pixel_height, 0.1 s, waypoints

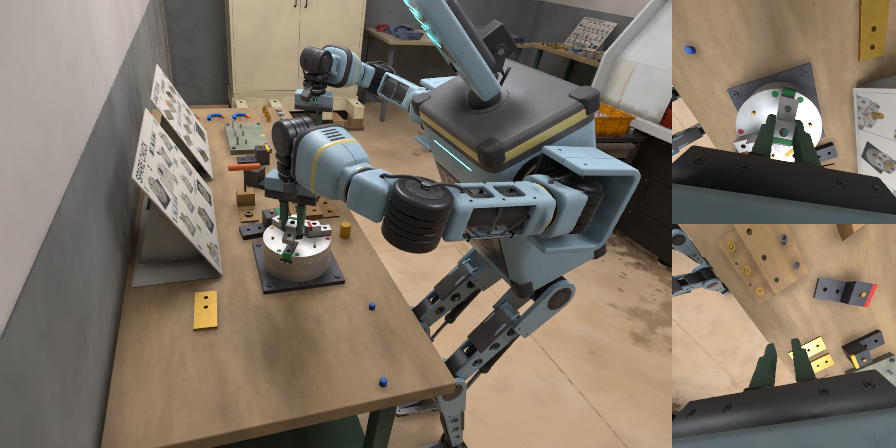R -35 479 1287, 0 100 0, -100 0 3, 22. L -57 524 819, 0 100 0, -97 0 23, 24. Base. Camera 661, 4 53 85, 100 -8 0

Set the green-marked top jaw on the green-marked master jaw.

R312131182499501500500 L291230123471500507495 B500500500
